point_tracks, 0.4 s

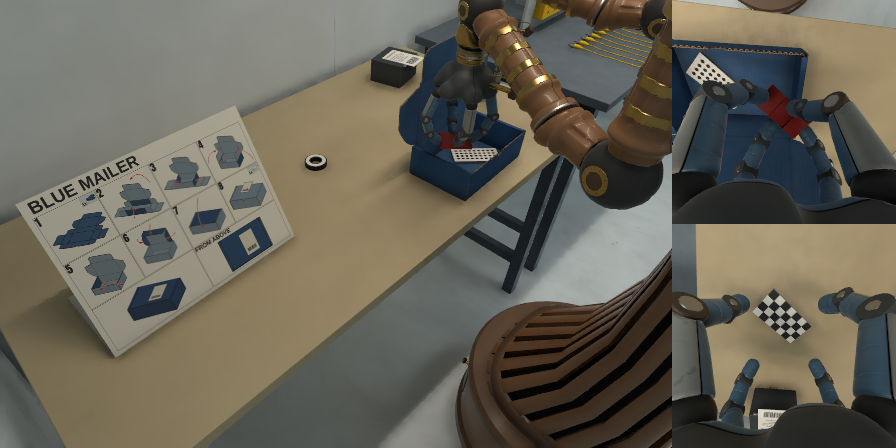R 428 -449 1468, 1 74 67, -94 23 -24, 120, tips 0 -70 179, 70 0 179, 0 69 179, -70 0 179. L 273 -201 1119, 0 74 67, 8 67 -74, 22, tips 0 18 176, 41 1 178, 1 -23 176, -42 2 177. Base. Camera 748, -1 -74 -68
0: (485.9, 33.1, 1.387)
1: (498.1, 69.6, 1.484)
2: (457.3, 76.8, 1.451)
3: (0.000, -0.070, 0.179)
4: (0.070, 0.000, 0.179)
5: (0.000, 0.069, 0.179)
6: (-0.070, 0.000, 0.179)
10: (464.0, 86.2, 1.038)
11: (457.1, 139.9, 1.104)
12: (452.4, 130.1, 1.135)
13: (0.000, 0.018, 0.176)
14: (0.041, 0.001, 0.178)
15: (0.001, -0.023, 0.176)
16: (-0.042, 0.002, 0.177)
base: (0.000, 0.000, 0.000)

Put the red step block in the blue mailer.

0: (486.0, 33.2, 1.387)
1: (498.3, 69.6, 1.485)
2: (457.4, 76.9, 1.452)
3: (0.000, -0.069, 0.179)
4: (0.069, 0.000, 0.179)
10: (473.8, 85.0, 1.079)
11: (465.8, 135.0, 1.151)
12: (463.4, 129.0, 1.170)
13: (0.000, 0.008, 0.170)
14: (0.022, 0.001, 0.170)
15: (0.000, -0.006, 0.167)
16: (-0.022, 0.000, 0.170)
